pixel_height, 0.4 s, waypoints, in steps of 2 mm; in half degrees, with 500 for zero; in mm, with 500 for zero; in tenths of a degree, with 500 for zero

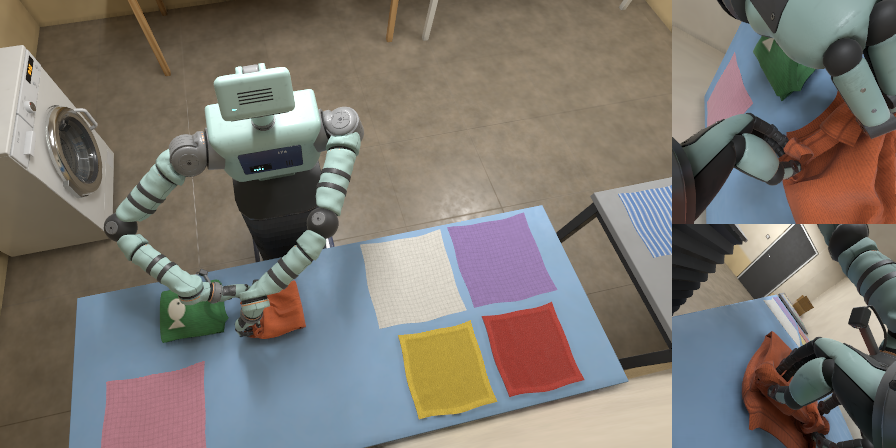R -278 1308 351, 35 93 -6, 93 -34 13, 15, tips 12 27 104, 18 54 105, 3 55 105. L -255 1310 250, 33 94 -6, 86 -27 42, 15, tips 14 -27 104, 18 -54 105, 3 -54 105. Base. Camera 2147, 0 90 43, 100 0 0

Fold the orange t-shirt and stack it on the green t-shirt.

R249296420500500500510t501493501i500504501m500503501 L253327419500500500510t499506501i500496500m500496500
